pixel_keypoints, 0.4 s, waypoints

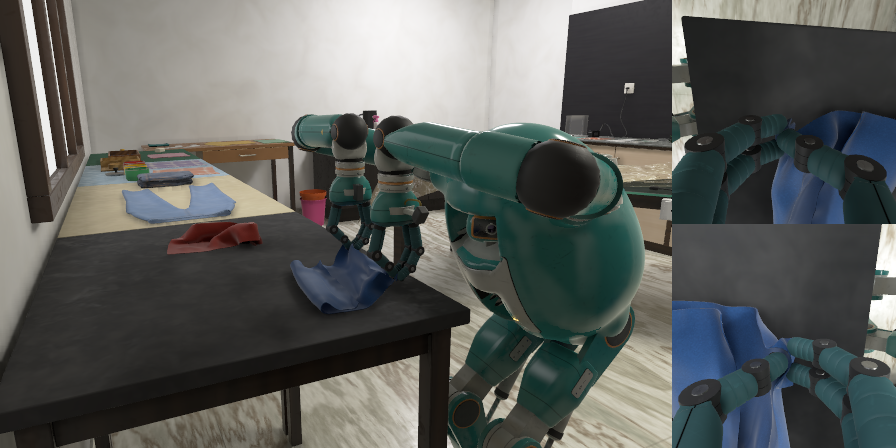R 31 42 1061, 2 97 24, 92 -11 39, 0, tips 0 -6 141, 12 11 145, -12 8 145. L 104 85 886, 2 97 23, -91 12 -40, 0, tips 0 3 140, 12 -6 144, -12 -6 144. Base. Camera 1188, -2 -97 -24

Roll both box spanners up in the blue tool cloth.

R485418484480504483488503483t500522486i500479489m500479489 L520440464514544464524543463t500480487i500518490m500519490 B500500500
